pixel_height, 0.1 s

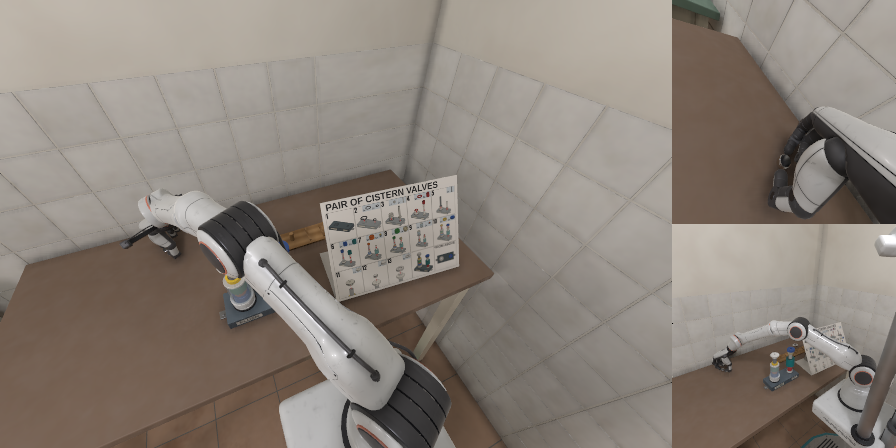R -576 739 594, 0 100 0, -79 0 61, 17, tips 24 40 155, 24 94 156, 9 62 105, -14 57 94, -30 56 85. Base. Camera 737, 0 71 70, 100 0 0

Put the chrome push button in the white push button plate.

R168250000500500500493t500505500i500495500m500500500r500500501l500500500 B500500500
